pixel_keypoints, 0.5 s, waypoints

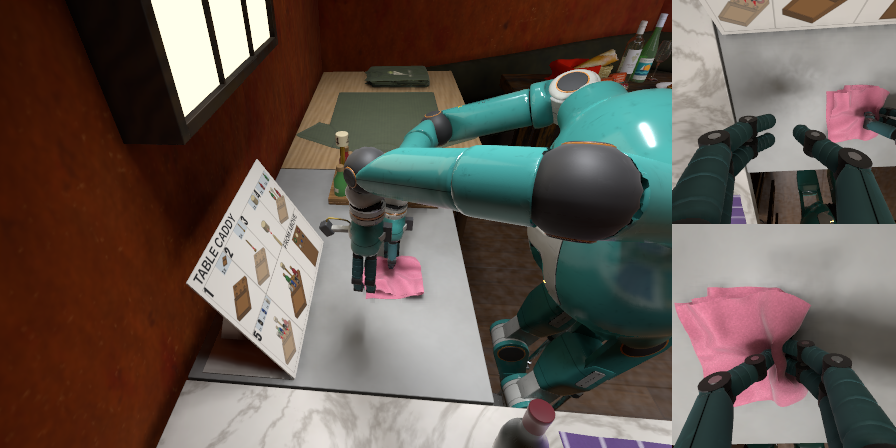R 143 92 997, 4 80 59, 12 -59 80, 1, tips 0 -15 145, 12 4 146, -12 2 147. L 60 103 738, 5 79 61, 21 -61 77, 18, tips 0 18 146, 12 -17 146, -12 -17 146. Base. Camera 711, -4 -79 -61

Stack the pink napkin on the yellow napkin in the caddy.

R562439550560504530560500525t500514495i500489495m500488494 L530504500532566503529591497t500501500i500500500m500500500
